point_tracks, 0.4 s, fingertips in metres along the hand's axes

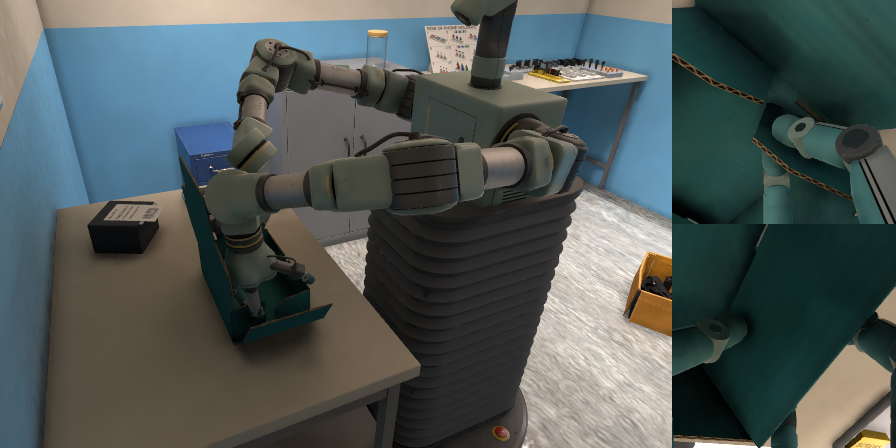R -198 48 1011, -19 74 65, -43 -65 62, 53, tips 0 -35 146, 30 17 146, -29 17 146. L -137 156 836, 6 84 55, 13 54 -83, 66, tips 0 0 144, 96 -54 129, -7 -10 142. Base. Camera 602, 3 -87 -50
0: (246.7, 202.4, 0.933)
1: (248.5, 256.8, 0.989)
2: (238.0, 233.8, 1.034)
3 thumb: (0.000, -0.035, 0.146)
4 index: (0.030, 0.017, 0.146)
5 middle: (-0.029, 0.017, 0.146)
10: (247.3, 257.2, 0.770)
11: (258.1, 328.2, 0.800)
12: (258.5, 294.7, 0.872)
13 thumb: (0.000, 0.000, 0.144)
14 index: (0.096, -0.054, 0.129)
15 middle: (-0.007, -0.010, 0.142)
base: (0.000, 0.000, 0.000)

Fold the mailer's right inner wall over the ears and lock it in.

0: (246.2, 203.4, 0.935)
1: (247.5, 256.3, 0.993)
2: (238.0, 235.9, 1.032)
3 thumb: (0.000, -0.036, 0.146)
4 index: (0.023, 0.013, 0.147)
5 middle: (-0.023, 0.013, 0.147)
10: (247.4, 258.9, 0.772)
11: (258.3, 329.9, 0.801)
12: (258.6, 296.3, 0.873)
13 thumb: (0.000, -0.013, 0.135)
14 index: (0.092, -0.052, 0.133)
15 middle: (0.004, 0.003, 0.133)
